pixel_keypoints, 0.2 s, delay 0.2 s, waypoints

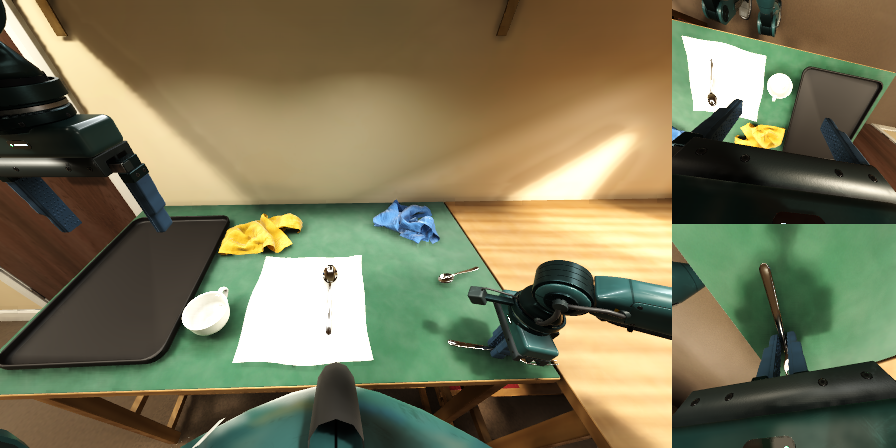R 327 251 468, -1 77 64, 21 -63 75, 11. L -282 -4 293, 0 77 64, -100 0 0, 110. Base. Head 0 40. Camera 1310, 0 -77 -64

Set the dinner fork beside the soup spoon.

R691637495661690505657674487 L199345500 B500500500 E500502
